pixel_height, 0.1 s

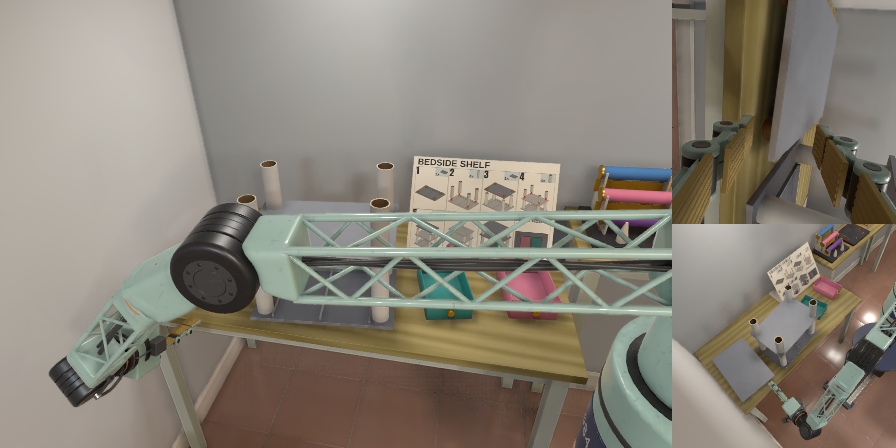R -419 812 896, 30 34 89, 11 -94 33, 64. Base. Camera 876, -3 54 84, 100 5 0

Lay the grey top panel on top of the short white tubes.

R189309065500500500500 B541499499
